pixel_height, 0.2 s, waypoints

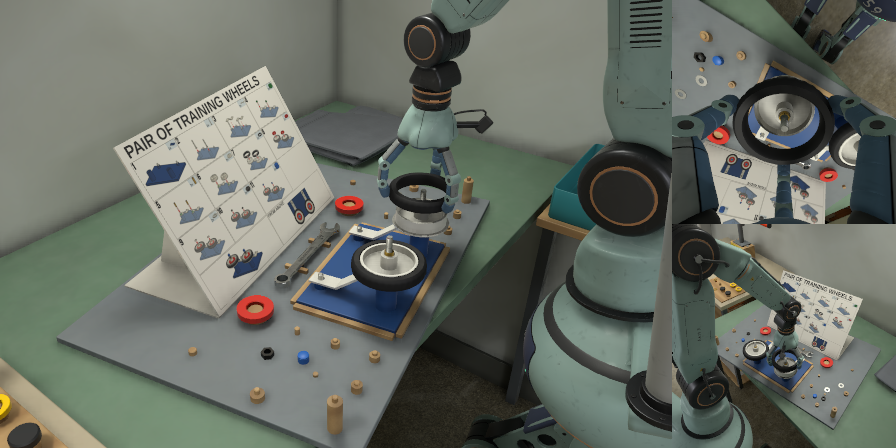R 147 488 892, 0 100 0, -46 0 -89, 107, tips 0 -63 147, 53 30 147, -53 30 147. Base. Camera 644, 0 53 85, 100 0 0

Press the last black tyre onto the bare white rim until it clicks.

R421198137500500500485t500517500i476487499m523487499 B500500500
